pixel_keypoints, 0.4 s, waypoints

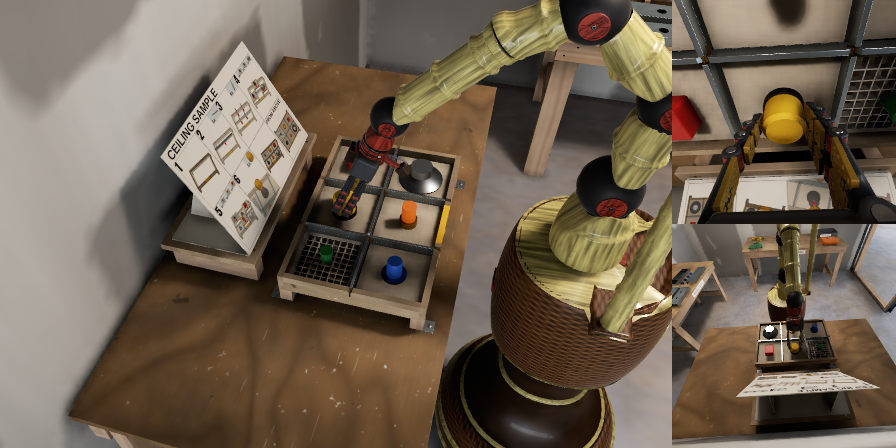R 25 -60 1448, -30 55 77, -29 72 -63, 52. Base. Camera 1978, -2 -66 -75

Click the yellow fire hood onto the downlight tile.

R526410498513444496505471500 B500500500
